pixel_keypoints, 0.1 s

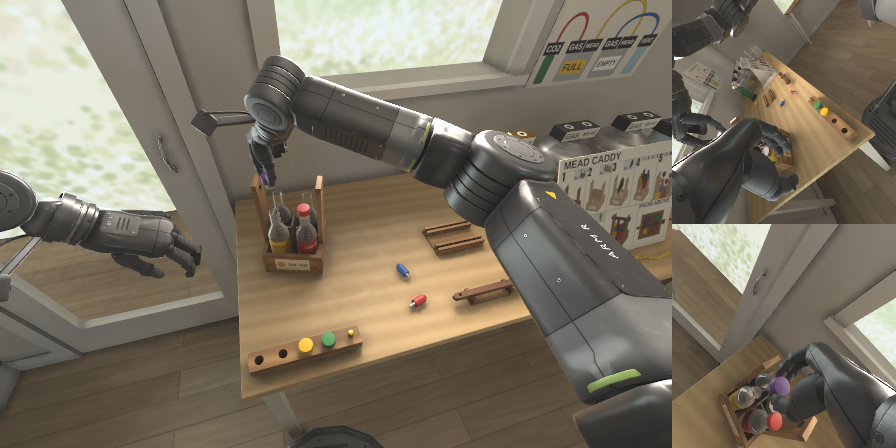R -140 -100 582, 0 70 72, -46 -64 62, 22, tips 15 27 124, 24 65 125, 6 65 125, -10 43 56, -22 42 51. L -273 77 476, 1 57 82, -98 17 -11, 34, tips 15 -22 124, 24 -71 125, 6 -71 125, -10 -40 66, -21 -39 60. Base. Head -5 46. Camera 655, 0 -69 -72

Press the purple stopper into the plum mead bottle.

R423327581435412579431403561t502524492i498489497m500487495r500500500l500500500 L294508500319571499355561500t501500500i500500500m500500500r500500499l500500500 B500500500
